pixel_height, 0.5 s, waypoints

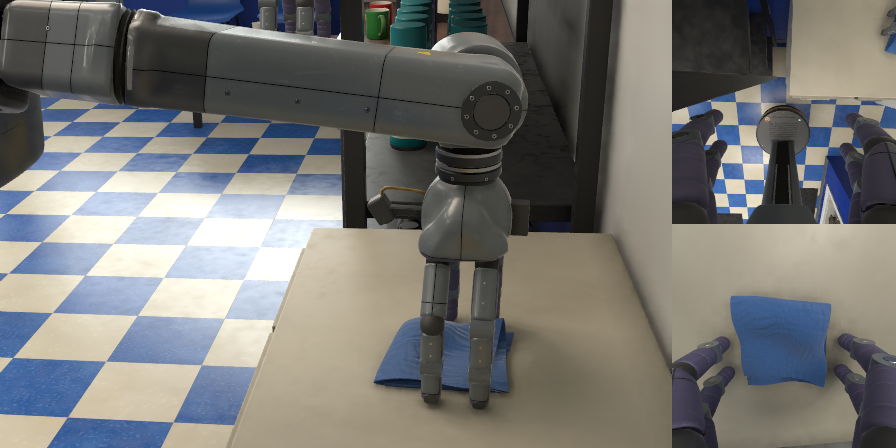R 114 448 786, 0 100 0, 22 0 98, 137, tips 22 -78 176, 22 78 176, -22 78 176, -22 -78 176. L -54 214 1170, 0 100 0, -12 0 -99, 151, tips 22 88 176, 22 -88 176, -22 -88 176, -22 88 176. Camera 479, -1 37 93, 100 3 0

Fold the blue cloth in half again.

R462338037500500500502t500498500i500502500m500501500r500499500 L297040264
